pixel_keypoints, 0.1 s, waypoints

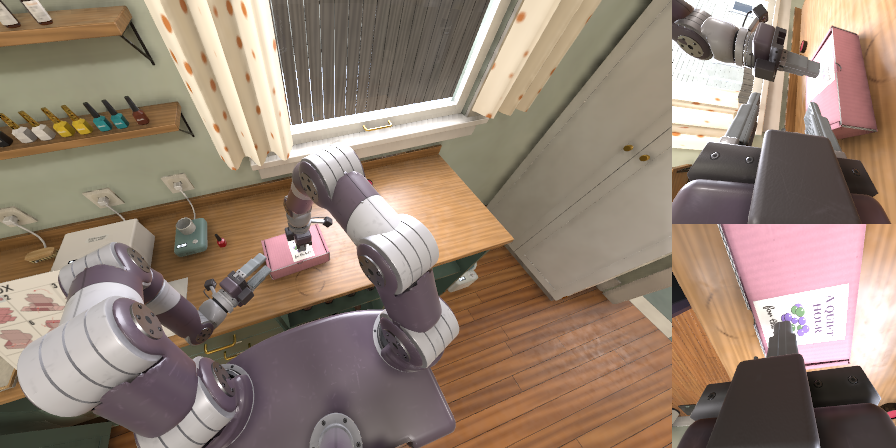R -119 81 828, -7 60 79, -35 -76 55, 0. L -219 123 713, 58 -61 54, 0 66 75, 60. Base. Camera 813, 0 -58 -81

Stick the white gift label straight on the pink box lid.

R465510494468544491465534498 L394605501430569501424548501 B500500500
